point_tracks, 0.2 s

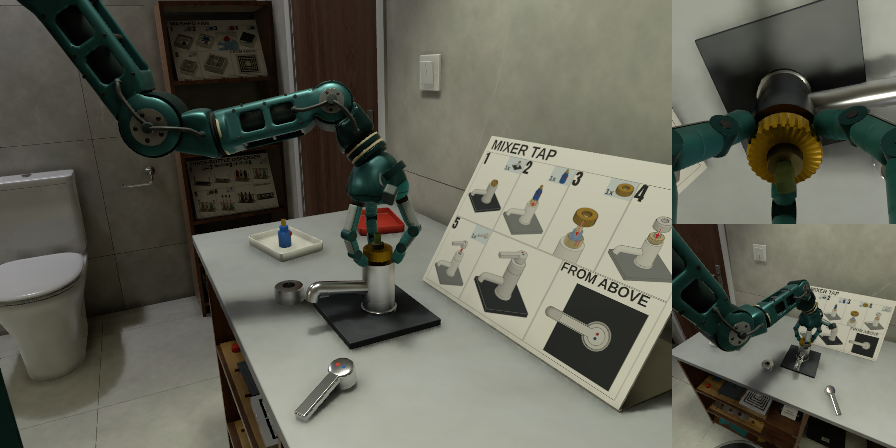R 68 46 805, 4 95 31, -92 -8 39, 45, tips 0 -31 152, 27 16 152, -26 15 152. Camera 1229, -4 -95 -31
0: (375.8, 179.0, 0.768)
1: (396.5, 253.6, 0.793)
2: (358.2, 249.3, 0.818)
3: (0.000, -0.031, 0.152)
4: (0.027, 0.016, 0.152)
5: (-0.026, 0.015, 0.152)

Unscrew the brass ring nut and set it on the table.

0: (376.5, 179.0, 0.769)
1: (393.1, 256.8, 0.781)
2: (363.3, 246.0, 0.831)
3: (0.000, -0.034, 0.152)
4: (0.029, 0.017, 0.152)
